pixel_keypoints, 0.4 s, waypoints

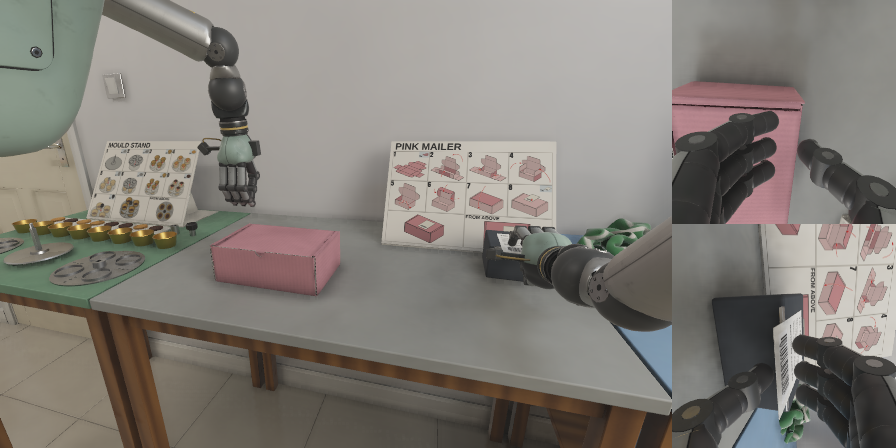R 370 54 653, 22 -5 97, 3 -100 -6, 16, tips 0 -18 145, 23 16 147, 0 16 147, -23 16 147. L -212 -63 791, 6 91 40, 30 -40 87, 16, tips 0 20 145, 23 -13 147, 0 -14 147, -23 -14 147. Base. Camera 1121, -2 -95 -31

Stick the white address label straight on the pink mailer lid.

R711555500687551500688528500t500503500i500496500m500496500r500495500 L401383501414456497407462505t500497500i500501500m500501500r500501500 B500500500
